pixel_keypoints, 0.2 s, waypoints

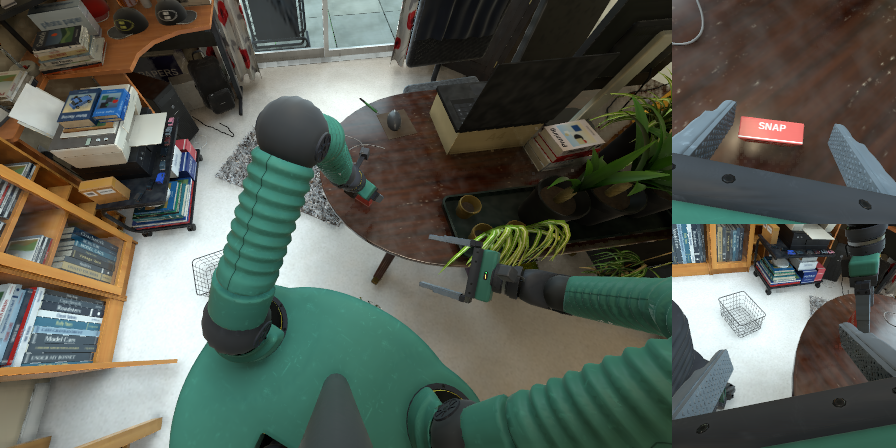R 238 95 664, -76 -15 63, 20 -98 0, 110. L 108 -117 888, 36 3 93, 72 63 -30, 96. Base. Head 25 64. Camera 1573, 0 -44 -90

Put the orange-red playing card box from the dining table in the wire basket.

R645573501 L518443540540467535516437535 B500500500
